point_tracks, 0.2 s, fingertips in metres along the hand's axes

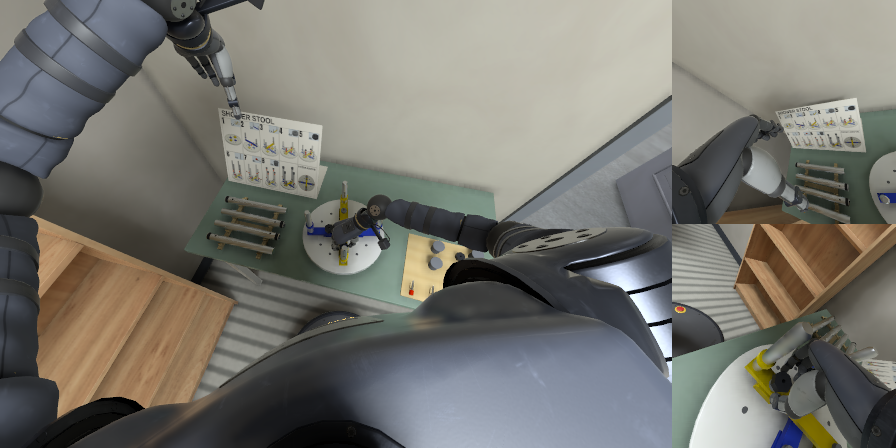R 27 80 789, 0 47 88, -97 22 -12, 21, tips 15 22 125, 16 71 126, 6 45 69, -10 41 62, -22 40 56. L -211 -263 457, 0 47 88, 34 83 -44, 96, tips 15 12 123, 21 -106 124, 4 -106 125, -13 -107 122, -28 -104 102. Base. Head -20 62. Camera 820, 0 -47 -88
0: (343.9, 230.8, 0.683)
1: (348.3, 244.4, 0.791)
2: (337.2, 247.1, 0.787)
3 thumb: (0.015, 0.022, 0.125)
4 index: (0.016, 0.071, 0.126)
5 middle: (0.006, 0.045, 0.069)
6 ring: (-0.010, 0.041, 0.062)
7 little: (-0.022, 0.040, 0.056)
10: (200.3, 19.3, 0.351)
11: (235.6, 111.4, 0.432)
12: (227.8, 78.6, 0.483)
13 thumb: (0.015, 0.012, 0.123)
14 index: (0.021, -0.106, 0.124)
15 middle: (0.004, -0.106, 0.125)
16 ring: (-0.013, -0.107, 0.122)
17 little: (-0.028, -0.104, 0.102)
base: (0.000, 0.000, 0.000)
head: (-0.348, 1.082)

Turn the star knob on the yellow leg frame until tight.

0: (343.9, 230.7, 0.683)
1: (347.8, 244.4, 0.791)
2: (337.7, 246.9, 0.787)
3 thumb: (0.000, 0.026, 0.125)
4 index: (0.031, 0.067, 0.126)
5 middle: (0.006, 0.045, 0.068)
7 little: (-0.021, 0.041, 0.055)
10: (200.4, 19.3, 0.352)
11: (235.7, 111.4, 0.432)
12: (227.8, 78.6, 0.483)
head: (-0.345, 1.081)
